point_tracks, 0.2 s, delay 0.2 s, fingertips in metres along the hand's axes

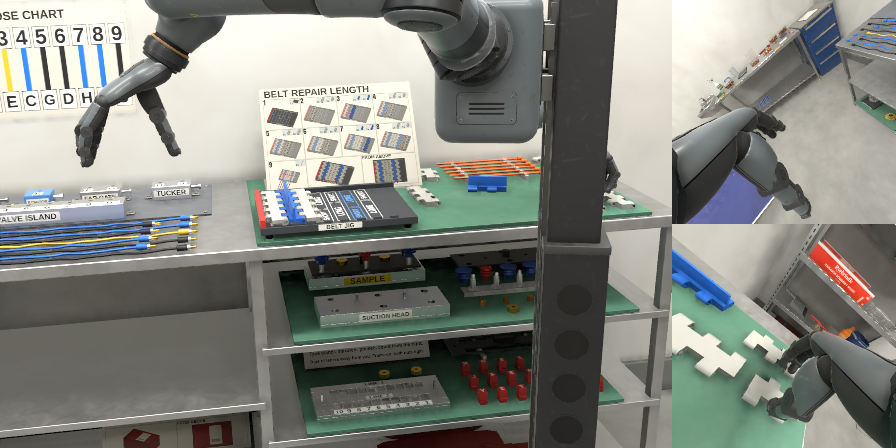R 619 -92 1967, 3 95 32, 99 -8 14, 49, tips 16 14 123, 27 79 125, 6 80 124, -16 80 121. L -293 -105 1152, 3 95 31, 98 -10 19, 96, tips 17 13 122, 29 -106 123, 6 -107 125, -18 -107 121. Base. Camera 598, -3 -95 -31
0: (591.7, 137.0, 1.929)
1: (575.0, 186.2, 1.962)
2: (601.6, 184.1, 1.972)
3 thumb: (0.016, 0.014, 0.123)
4 index: (0.027, 0.079, 0.125)
5 middle: (0.006, 0.080, 0.124)
6 ring: (-0.016, 0.080, 0.121)
10: (120.8, 65.2, 1.114)
11: (171.5, 146.8, 1.163)
12: (88.4, 153.1, 1.141)
13 thumb: (0.017, 0.013, 0.122)
14 index: (0.029, -0.106, 0.123)
15 middle: (0.006, -0.107, 0.125)
16 ring: (-0.018, -0.107, 0.121)
base: (0.000, 0.000, 0.000)

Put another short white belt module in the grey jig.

0: (590.7, 150.1, 1.935)
1: (578.1, 198.7, 1.970)
2: (596.6, 197.2, 1.976)
3 thumb: (0.016, 0.026, 0.123)
4 index: (0.025, 0.067, 0.125)
5 middle: (0.006, 0.068, 0.124)
6 ring: (-0.014, 0.067, 0.121)
base: (0.000, 0.000, -0.001)
